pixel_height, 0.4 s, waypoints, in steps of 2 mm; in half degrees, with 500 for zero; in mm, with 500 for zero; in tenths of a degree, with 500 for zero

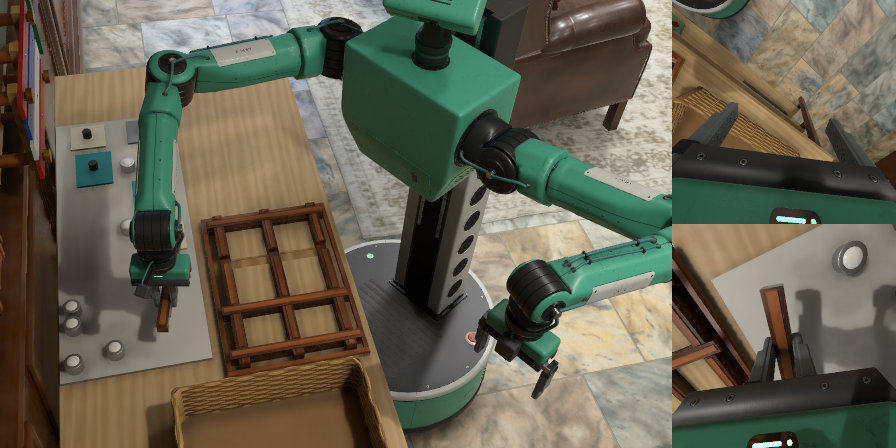R -281 1325 990, 0 100 0, -100 0 -3, 21. L 341 1135 729, 0 100 0, 70 0 -72, 110. Base. Camera 2195, 4 74 67, 100 -5 0

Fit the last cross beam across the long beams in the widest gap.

R192279435501550500479 L508367530500500500500 B500500500
